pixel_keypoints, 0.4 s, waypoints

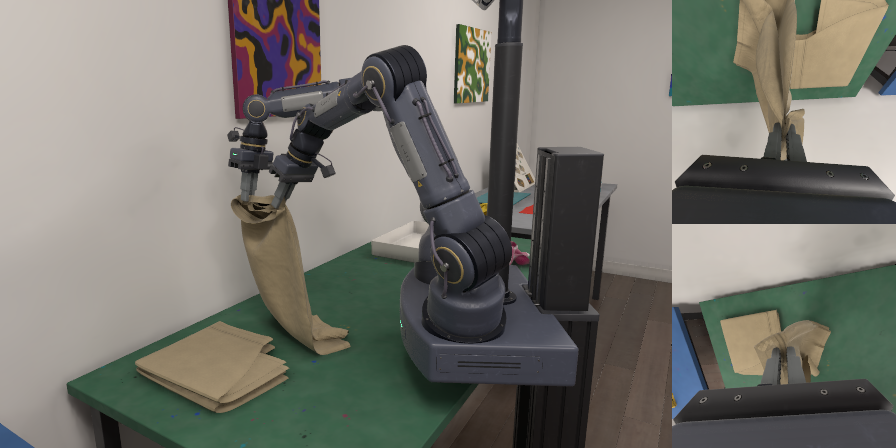R -228 -72 1347, -14 97 20, 61 -8 79, 8. L -140 -53 1281, -43 81 40, -61 7 -79, 7. Base. Camera 1416, -2 -97 -24

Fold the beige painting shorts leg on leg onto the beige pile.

R406406497397476495403475491 L453423499430485497435485493 B500500500
